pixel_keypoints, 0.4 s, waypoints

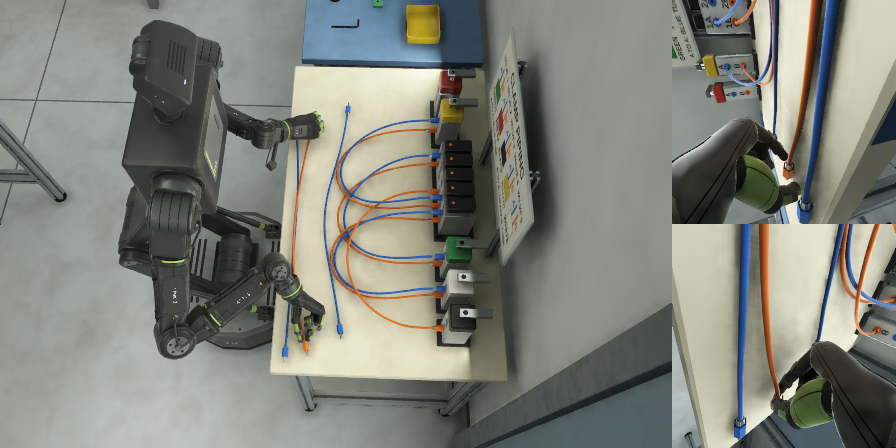R -81 297 1609, -8 99 14, 85 -1 52, 0, tips 15 35 124, 16 55 126, 6 44 67, -10 41 60, -22 40 54. L -74 -313 1899, 15 -45 88, -99 -13 10, 18, tips 15 -24 125, 15 -70 125, 6 -43 75, -9 -40 66, -22 -39 60. Base. Camera 1607, -1 -42 -91

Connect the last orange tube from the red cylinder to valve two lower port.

R472601500465667500472666500t501507498i501493498m500500499r500500500l500500499 L468367501471349500480350501t500494500i500505500m500500500r500500500l500500499 B500500500
